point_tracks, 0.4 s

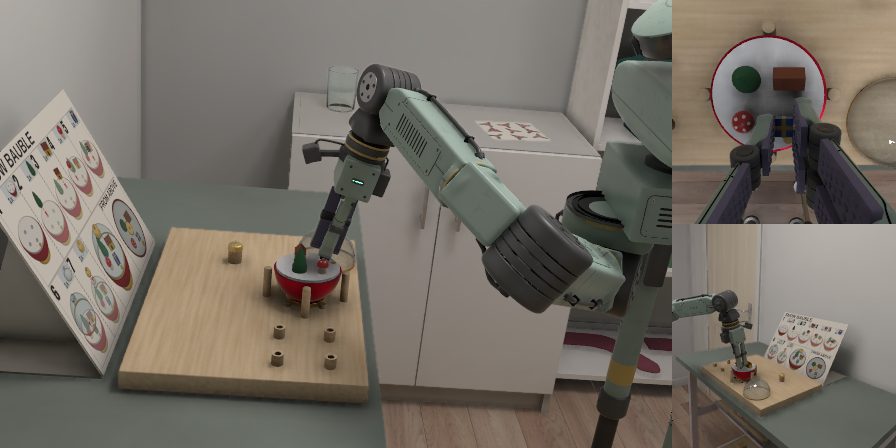R -12 28 1349, -35 86 37, -2 -40 92, 13. Camera 671, 9 -92 -39
0: (355.7, 170.8, 1.305)
1: (327.1, 246.6, 1.334)
2: (326.9, 237.5, 1.364)

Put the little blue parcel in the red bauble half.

0: (354.7, 177.2, 1.309)
1: (326.3, 251.8, 1.340)
2: (326.2, 244.2, 1.365)
